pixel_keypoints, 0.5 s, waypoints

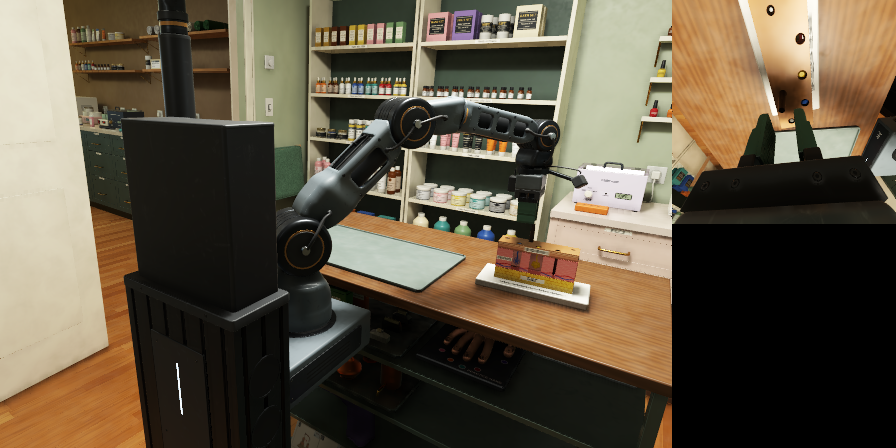R 452 -18 1024, 0 97 26, -52 22 -82, 26. Base. Camera 432, 3 -96 -28

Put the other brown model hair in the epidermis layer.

R630398546628468544623473547 B500500500
